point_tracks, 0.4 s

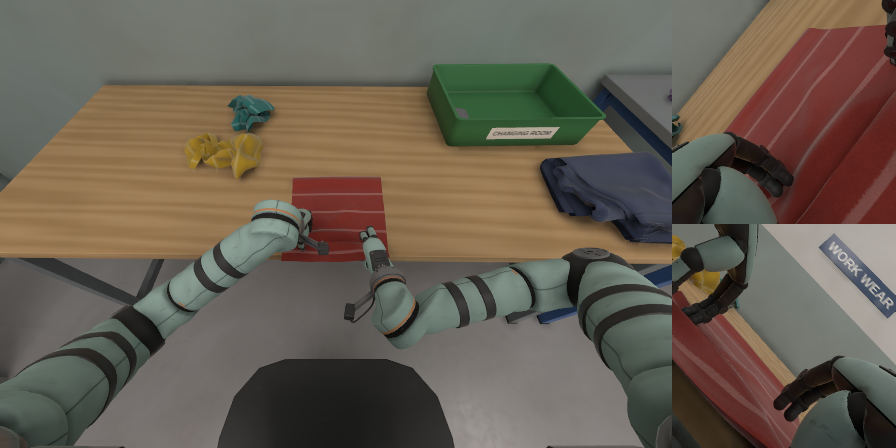R 68 57 582, -7 1 100, -11 -99 0, 40, tips 13 13 105, 18 65 105, 3 66 105. L -74 33 603, -1 59 81, -13 80 -59, 40, tips 12 -13 105, 17 -66 105, 3 -66 105. Base. Head 0 48. Camera 535, 0 -55 -84
0: (376.7, 253.6, 0.463)
1: (366.1, 260.7, 0.582)
2: (363.3, 234.7, 0.582)
3: (0.013, 0.013, 0.105)
4: (0.018, 0.065, 0.105)
5: (0.003, 0.066, 0.105)
10: (298.6, 203.8, 0.506)
11: (301.5, 247.5, 0.585)
12: (306.5, 226.5, 0.621)
13: (0.012, -0.013, 0.105)
14: (0.017, -0.066, 0.105)
15: (0.003, -0.066, 0.105)
base: (0.000, 0.000, 0.000)
head: (-0.001, 0.839)

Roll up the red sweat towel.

0: (377.0, 248.0, 0.456)
1: (366.2, 256.5, 0.576)
2: (363.3, 230.0, 0.576)
3: (0.013, 0.012, 0.105)
4: (0.018, 0.066, 0.105)
10: (298.6, 204.0, 0.508)
11: (301.4, 247.8, 0.587)
12: (306.5, 226.7, 0.622)
13: (0.013, -0.013, 0.105)
14: (0.018, -0.066, 0.105)
15: (0.004, -0.066, 0.106)
head: (-0.002, 0.839)
